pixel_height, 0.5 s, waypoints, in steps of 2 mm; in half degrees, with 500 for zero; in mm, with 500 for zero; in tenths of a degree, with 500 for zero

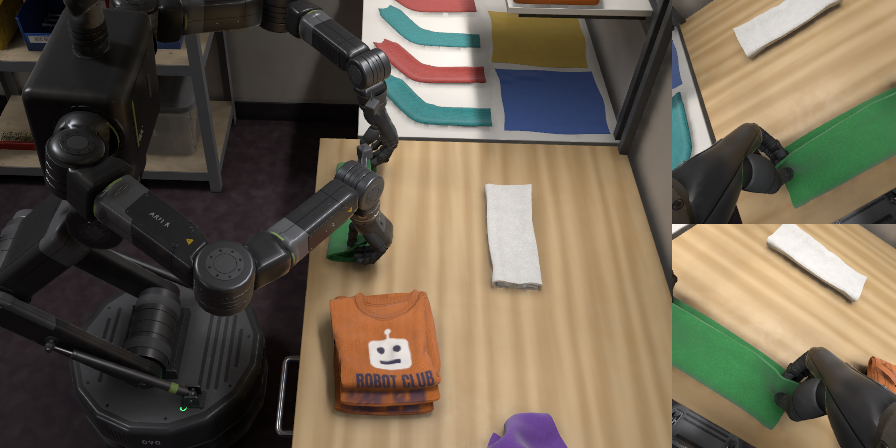R 36 1169 1026, -48 85 20, 87 49 0, 0, tips 14 40 124, 22 53 125, 4 54 125, -13 55 122, -29 56 110. L 60 1167 1263, -50 86 -15, -87 -49 7, 0, tips 14 -41 124, 21 -55 126, 5 -56 125, -13 -55 122, -29 -56 110. Base. Camera 2009, 0 74 68, 100 0 0

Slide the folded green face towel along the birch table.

R356241421500500500525t501487500i499513499m500513501r500512500l501513499 L365161422500500500525t500514500i500489499m499490501r500488500l501487499 B500500500
